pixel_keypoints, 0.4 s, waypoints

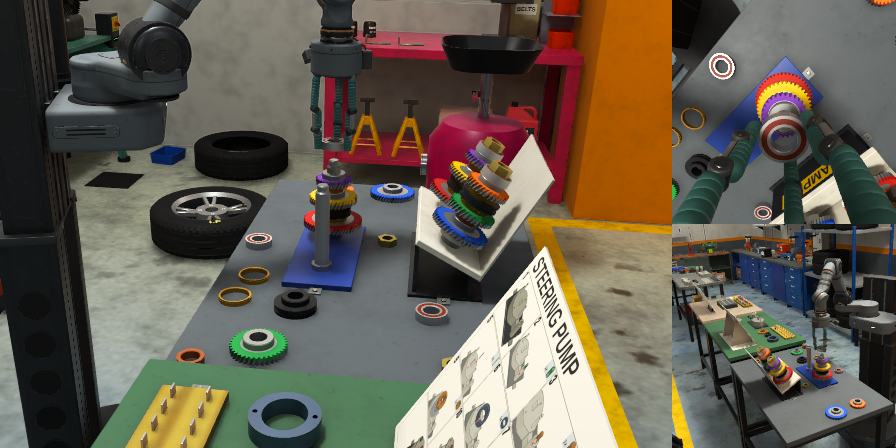R -3 -169 1481, -2 93 38, 16 -37 91, 53. Base. Camera 583, 2 -93 -38

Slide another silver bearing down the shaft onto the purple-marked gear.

R499293502494387505500375499 B500500500
